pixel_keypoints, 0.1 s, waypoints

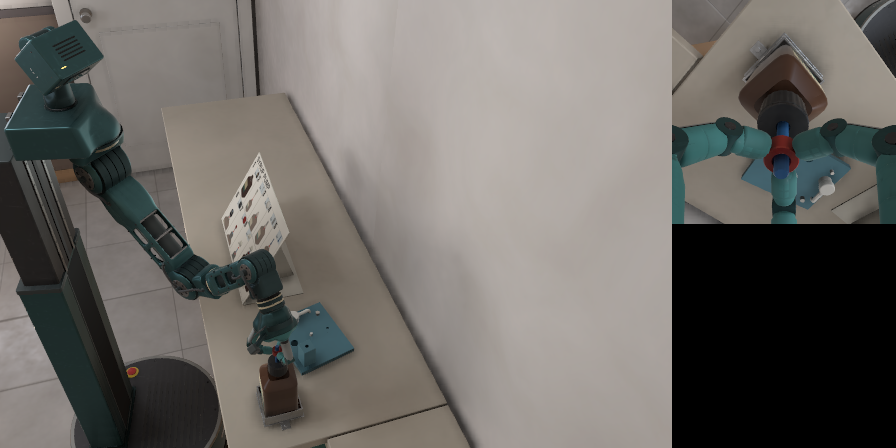R -142 308 1396, -4 76 65, -56 -56 61, 19, tips 0 -19 135, 14 8 136, -16 9 136. Base. Camera 1377, 3 -75 -66

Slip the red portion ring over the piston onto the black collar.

R438651510442704513438693507t500503498i495496496m505496497 B500500500
